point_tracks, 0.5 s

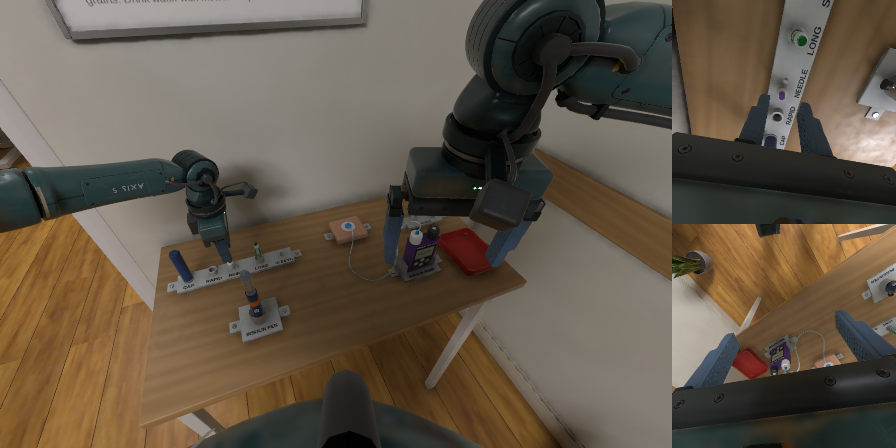R 123 33 323, 0 74 67, -100 -2 2, 110. L -250 60 634, -1 73 68, 35 64 -69, 32. Base. Camera 542, 0 -74 -67
0: (477.4, 158.0, 0.242)
1: (498.8, 252.8, 0.321)
2: (384.9, 249.9, 0.324)
10: (208.9, 208.6, 0.553)
11: (225.6, 257.8, 0.616)
12: (223.8, 241.5, 0.652)
base: (0.000, 0.000, 0.000)

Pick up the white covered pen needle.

10: (211.1, 213.7, 0.565)
11: (227.1, 261.2, 0.628)
12: (225.4, 246.0, 0.663)
